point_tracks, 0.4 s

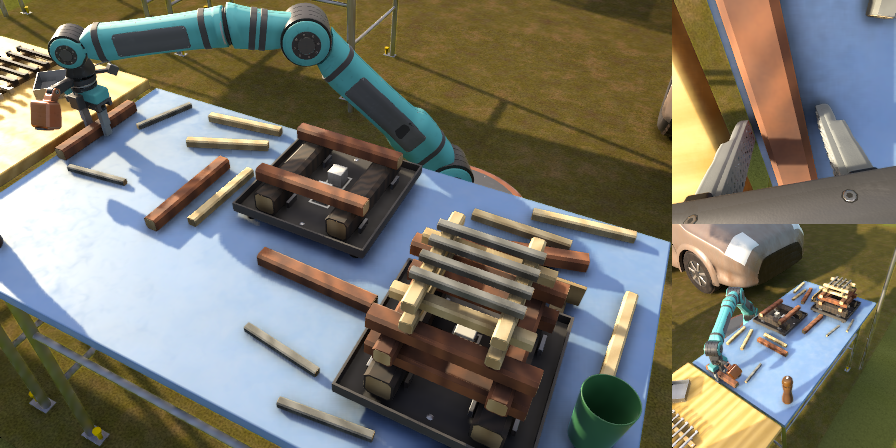R -619 -251 1504, 1 73 68, 88 31 -35, 53. Base. Camera 849, -1 -73 -68
0: (83.2, 85.1, 1.422)
1: (87.0, 122.8, 1.516)
2: (107.6, 130.0, 1.491)
base: (0.000, 0.000, 0.000)

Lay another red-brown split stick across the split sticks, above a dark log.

0: (83.3, 84.9, 1.422)
1: (91.4, 124.1, 1.511)
2: (103.3, 128.2, 1.496)
